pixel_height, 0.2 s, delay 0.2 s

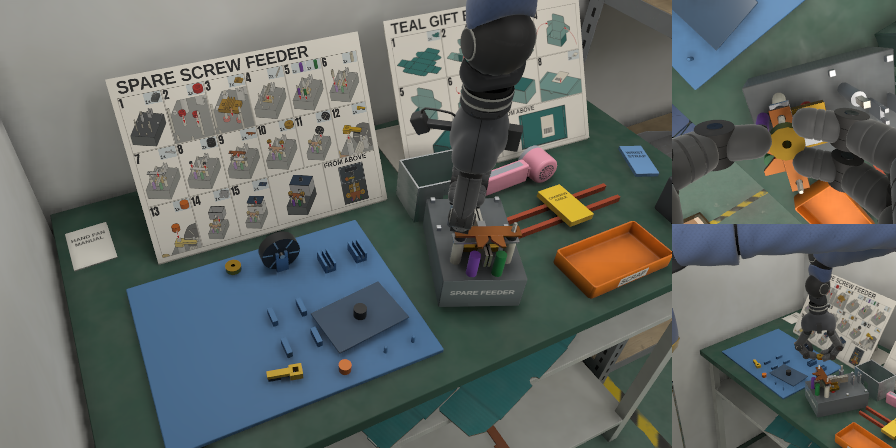R 181 565 624, 2 100 6, 28 -6 96, 14, tips 0 -20 158, 15 15 160, -15 17 160. Base. Camera 734, 0 69 73, 100 0 0

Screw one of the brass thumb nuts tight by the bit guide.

R461218152500500500487t500504499i500498499m500496499 B500500500
